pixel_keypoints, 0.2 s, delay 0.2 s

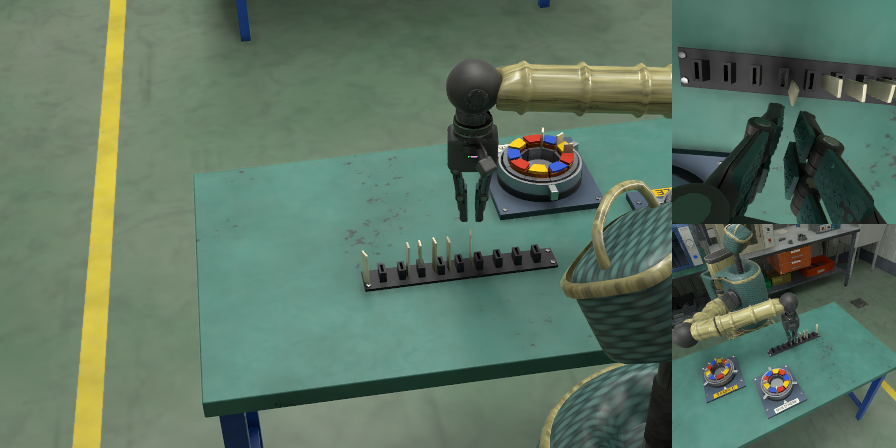R 229 -32 1859, 6 79 61, -100 0 10, 13. Base. Camera 1234, -6 -79 -61

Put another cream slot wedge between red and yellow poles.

R635397500643484500624484500
